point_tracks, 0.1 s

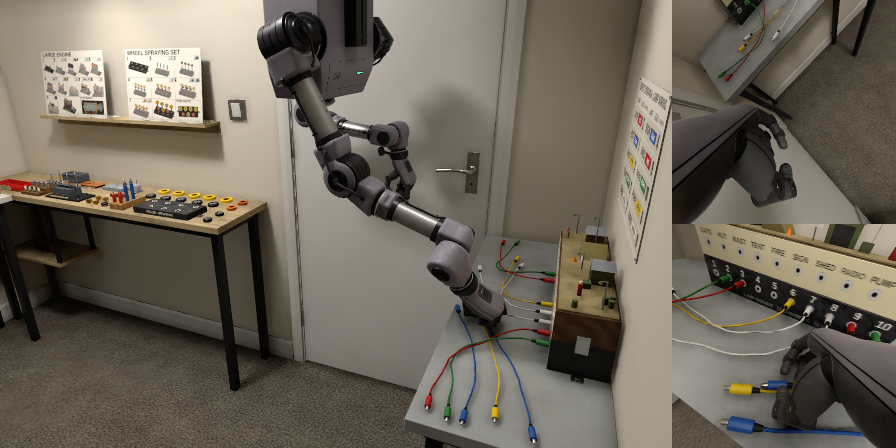R 358 232 1178, 4 71 70, 96 18 -24, 6, tips 16 31 108, 22 61 109, 5 44 74, -11 40 66, -27 38 59. L 199 -95 1671, -37 73 58, -75 -60 27, 10, tips 15 -29 108, 22 -64 110, 5 -44 74, -11 -40 66, -27 -38 59. Base. Camera 646, -3 -93 -35
0: (489.5, 287.3, 1.094)
1: (475.0, 316.2, 1.181)
2: (486.1, 318.6, 1.175)
3: (0.016, 0.031, 0.108)
4: (0.022, 0.061, 0.109)
5: (0.005, 0.044, 0.074)
6: (-0.011, 0.040, 0.066)
7: (-0.027, 0.038, 0.059)
10: (407.8, 168.4, 1.602)
11: (388.6, 193.2, 1.675)
12: (395.3, 198.2, 1.667)
13: (0.015, -0.029, 0.108)
14: (0.022, -0.064, 0.110)
15: (0.005, -0.044, 0.074)
16: (-0.011, -0.040, 0.066)
17: (-0.027, -0.038, 0.059)
base: (0.000, 0.000, 0.000)

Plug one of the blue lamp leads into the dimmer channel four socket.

0: (492.7, 287.4, 1.094)
1: (477.8, 316.2, 1.181)
2: (489.1, 318.7, 1.175)
3: (0.016, 0.030, 0.108)
4: (0.022, 0.062, 0.109)
6: (-0.011, 0.040, 0.067)
10: (407.9, 168.5, 1.601)
11: (388.6, 193.2, 1.675)
12: (395.4, 198.4, 1.666)
13: (0.015, -0.029, 0.109)
14: (0.023, -0.064, 0.110)
16: (-0.012, -0.041, 0.066)
